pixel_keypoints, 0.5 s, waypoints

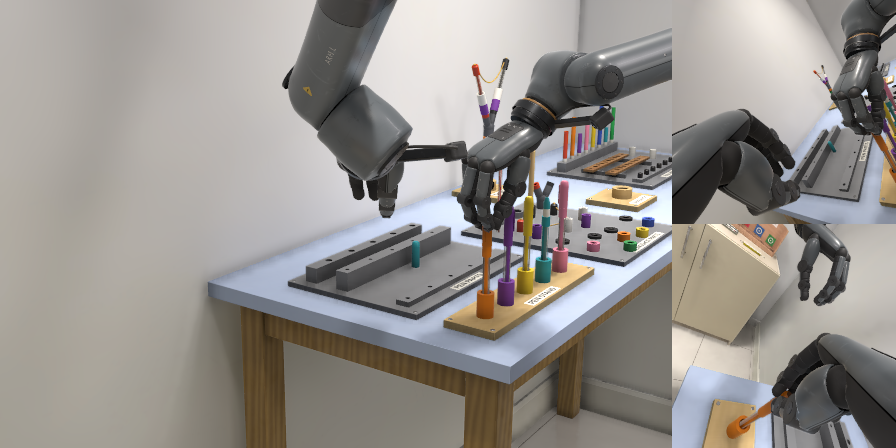R 212 -6 1259, -9 96 26, -88 4 -47, 0, tips 18 41 122, 24 56 123, 6 58 125, -13 41 59. L 60 -33 1128, 11 68 72, 9 72 -69, 14, tips 17 -32 124, 25 -62 124, 6 -62 125, -14 -63 121. Camera 491, -1 -96 -28

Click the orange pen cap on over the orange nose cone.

R667378505661507505650507505t504532483i499486494m500482491r500501499 L539347501548471502546446499t500500499i500500501m500500500r500500500
